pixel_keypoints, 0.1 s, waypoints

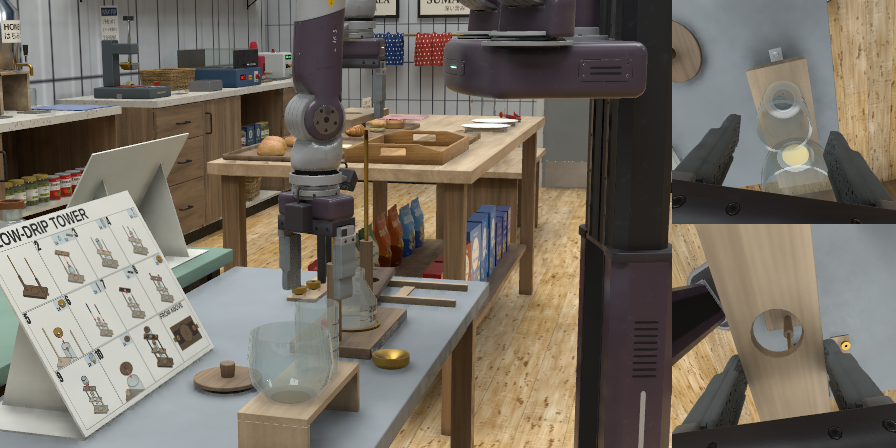R 33 -194 1827, 1 98 18, -96 -5 29, 71. L -26 81 1426, 1 98 18, 77 11 -63, 80. Base. Camera 527, -1 -98 -18

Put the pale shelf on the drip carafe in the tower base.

R516239499539345499494343498 L479457500 B501500499
